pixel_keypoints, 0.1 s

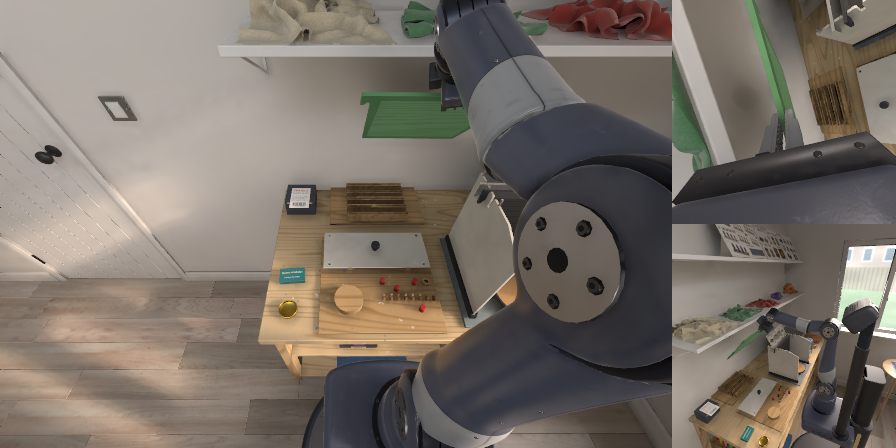R 239 -264 533, 34 -5 94, -1 100 6, 7. Base. Head 0 49. Camera 786, 0 -66 -75

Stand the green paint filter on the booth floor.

R657258461643298469643314469 B500500500
